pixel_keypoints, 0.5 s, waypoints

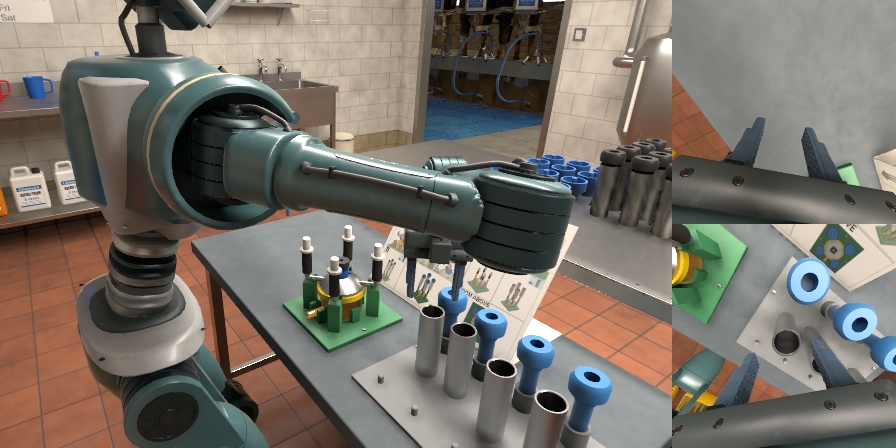R 168 116 792, -1 91 40, 99 6 -11, 65. L -159 -37 1244, -1 92 40, 100 4 -8, 46. Base. Camera 601, 1 -92 -40

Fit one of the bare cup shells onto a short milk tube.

R602515506571604506621610506 L439415500 B500500500
